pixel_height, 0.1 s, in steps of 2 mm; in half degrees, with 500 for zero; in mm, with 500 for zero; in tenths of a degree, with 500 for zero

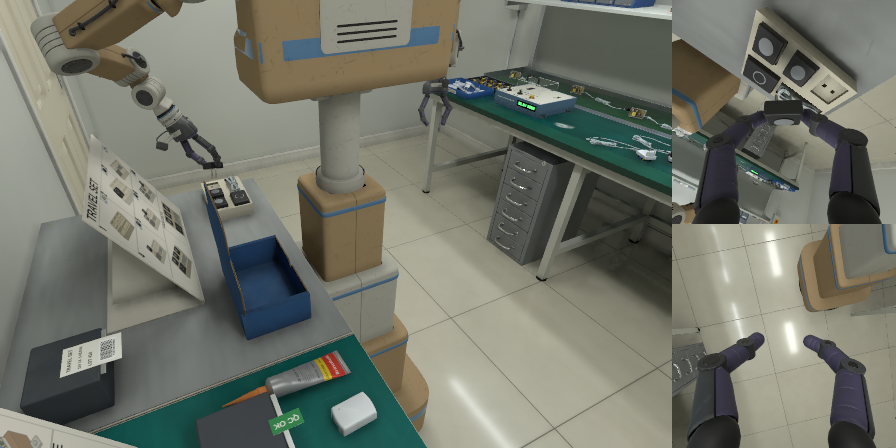R 351 521 1420, 3 94 -35, -98 -4 -18, 46, tips 0 -31 146, 0 31 146. L -364 498 1049, 47 88 10, -78 36 51, 37, tips 0 27 146, 0 -27 146. Base. Camera 1480, -1 56 83, 100 1 0

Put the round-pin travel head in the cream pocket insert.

R434121479500500500499t500500500i500500500 L207164483521520500485t500490497i500515496 B500500500
